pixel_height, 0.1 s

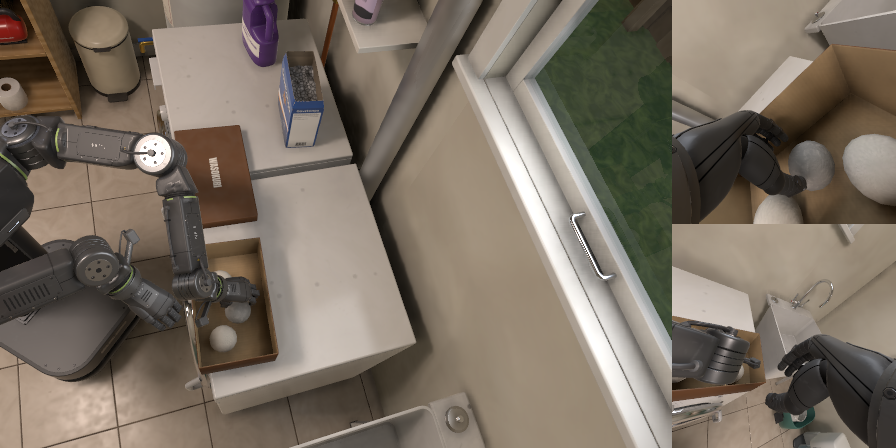R -163 1016 248, 2 100 1, 89 -1 -45, 33, tips 13 16 105, 18 62 105, 3 62 106, -10 63 102, -23 65 92. L -19 1253 323, 0 100 0, -98 0 -21, 53, tips 13 -8 104, 18 -71 106, 3 -74 106, -11 -71 103, -23 -70 92. Camera 1340, 17 90 41, 98 -19 0

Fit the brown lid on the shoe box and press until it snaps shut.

R162305324500500500501i500500500m500500500r500500500l500500500 L235282136500500500510t499505500i500496499m500499499r500496500l500492499
